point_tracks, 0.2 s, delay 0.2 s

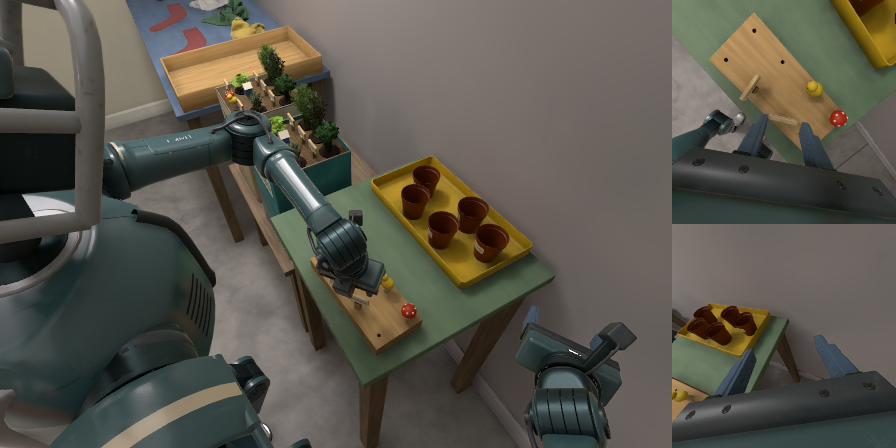R 352 162 589, 48 -24 84, 84 39 -37, 82. L 42 122 752, 16 44 88, 91 28 -31, 44. Base. Camera 770, -5 -66 -75
0: (565.0, 372.0, 0.488)
1: (529.0, 311.9, 0.608)
2: (599.0, 344.3, 0.571)
10: (348.3, 263.8, 0.646)
11: (371.6, 290.4, 0.742)
12: (341.3, 279.5, 0.762)
base: (0.000, 0.000, 0.000)

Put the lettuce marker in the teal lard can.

0: (565.0, 371.6, 0.489)
1: (528.9, 311.7, 0.608)
2: (598.9, 343.9, 0.571)
10: (348.2, 263.4, 0.647)
11: (375.2, 291.5, 0.740)
12: (338.0, 278.1, 0.765)
